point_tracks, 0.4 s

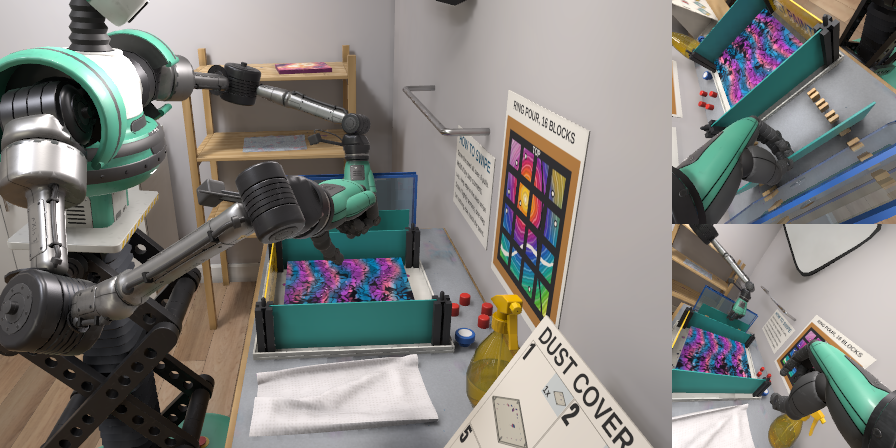R 11 25 752, 24 65 72, 40 -74 53, 17, tips 15 24 124, 16 69 126, 7 44 74, -10 40 66, -21 39 60. L 39 -25 1397, 0 72 69, -4 -69 72, 0, tips 15 -41 124, 23 -53 125, 6 -54 125, -9 -40 60, -21 -39 55. Base. Camera 613, -2 -92 -39
0: (320.0, 178.8, 0.666)
1: (337.6, 252.4, 0.743)
2: (348.5, 231.5, 0.762)
3: (0.015, 0.024, 0.124)
4: (0.016, 0.069, 0.126)
5: (0.007, 0.044, 0.074)
6: (-0.010, 0.040, 0.066)
7: (-0.021, 0.039, 0.060)
10: (351.3, 175.2, 1.314)
11: (350.3, 210.2, 1.404)
12: (350.8, 215.6, 1.390)
13: (0.015, -0.041, 0.124)
14: (0.023, -0.053, 0.125)
15: (0.006, -0.054, 0.125)
16: (-0.009, -0.040, 0.060)
17: (-0.021, -0.039, 0.055)
base: (0.000, 0.000, 0.000)

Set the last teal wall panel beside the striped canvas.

0: (319.7, 178.7, 0.666)
1: (337.4, 252.2, 0.743)
2: (348.3, 231.4, 0.762)
3: (0.016, 0.024, 0.124)
6: (-0.010, 0.041, 0.065)
7: (-0.021, 0.039, 0.059)
10: (351.4, 158.8, 1.298)
11: (350.4, 194.9, 1.389)
12: (350.9, 200.3, 1.375)
13: (0.023, -0.086, 0.093)
14: (0.018, -0.029, 0.111)
15: (0.004, -0.031, 0.110)
16: (-0.010, -0.041, 0.057)
17: (-0.021, -0.040, 0.052)
